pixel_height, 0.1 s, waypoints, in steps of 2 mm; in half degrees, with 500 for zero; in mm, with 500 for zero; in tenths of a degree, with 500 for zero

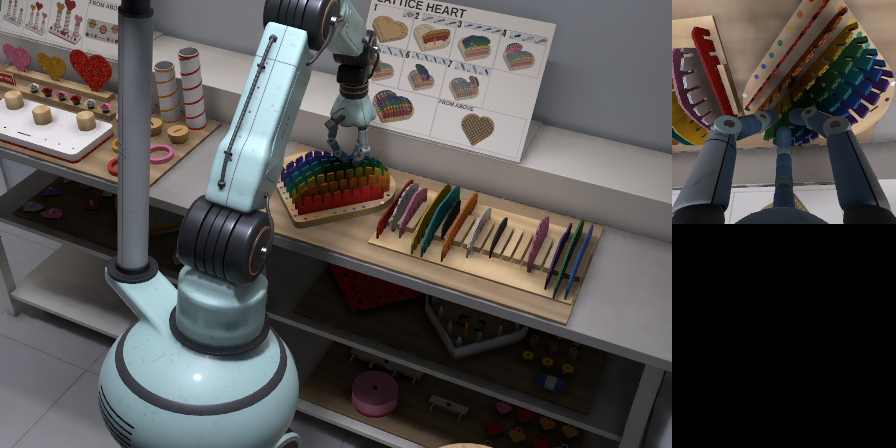R 39 1002 1533, 0 100 -3, -48 2 87, 15, tips 0 -16 146, 13 8 146, -13 8 146. Base. Camera 1906, 0 61 79, 100 0 0

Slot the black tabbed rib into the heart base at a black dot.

R364158452500492502499t500501500i500500500m500500500 B499500500
